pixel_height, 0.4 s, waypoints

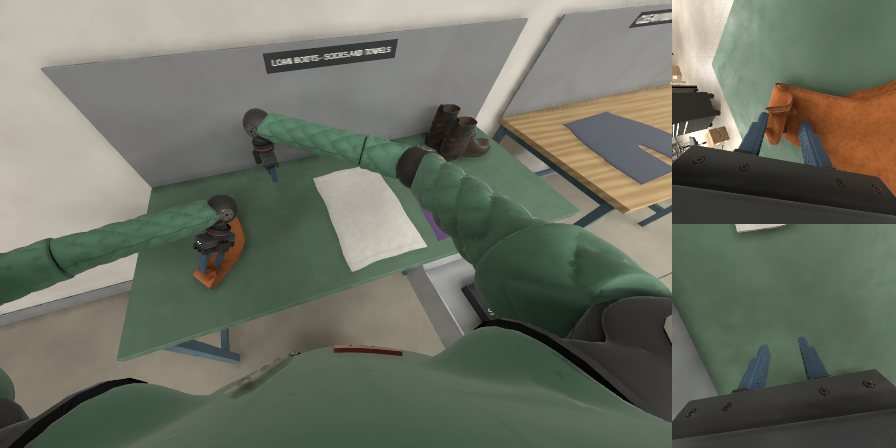R -240 595 656, 0 100 0, 42 0 -91, 40. L -408 681 313, -34 77 -55, 41 64 65, 43. Base. Head -8 54. Camera 916, 0 81 58, 100 0 0

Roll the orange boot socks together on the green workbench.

R272174320 L206259271523500485501 B500500501
